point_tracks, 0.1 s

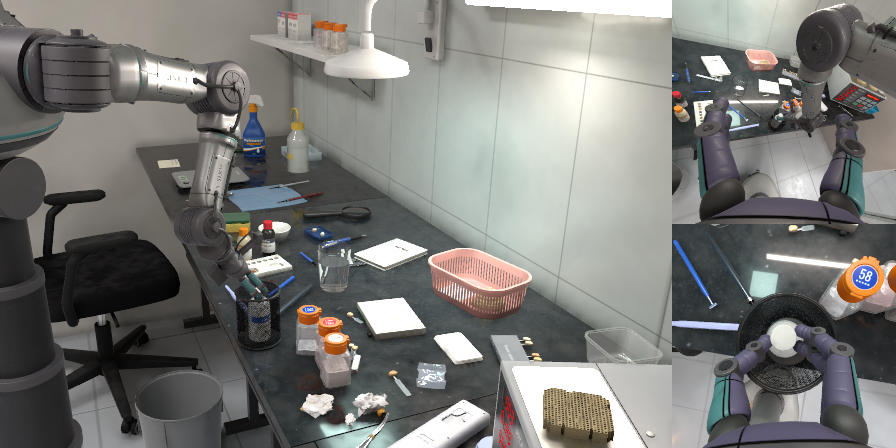R -138 118 1140, 45 67 59, 58 29 -76, 17, tips 0 -15 96, 8 14 97, -8 12 96. L -361 -224 1117, 92 39 7, 5 5 -100, 83, tips 0 50 96, 8 -49 97, -8 -49 97. Camera 1354, 1 -94 -35
0: (217.1, 246.5, 1.069)
1: (250.5, 287.2, 1.154)
2: (260.9, 295.0, 1.126)
3: (0.000, -0.015, 0.096)
4: (0.008, 0.014, 0.097)
5: (-0.008, 0.012, 0.096)
10: (55.8, 62.6, 1.108)
11: (114.1, 86.8, 1.065)
12: (130.6, 95.6, 1.168)
13: (0.000, 0.050, 0.096)
14: (0.008, -0.049, 0.097)
15: (-0.008, -0.049, 0.097)

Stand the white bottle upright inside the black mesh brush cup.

0: (217.3, 246.6, 1.069)
1: (250.5, 287.2, 1.155)
2: (261.3, 295.2, 1.126)
3: (0.000, -0.016, 0.096)
10: (56.0, 62.6, 1.108)
11: (114.3, 86.8, 1.065)
12: (130.7, 95.6, 1.168)
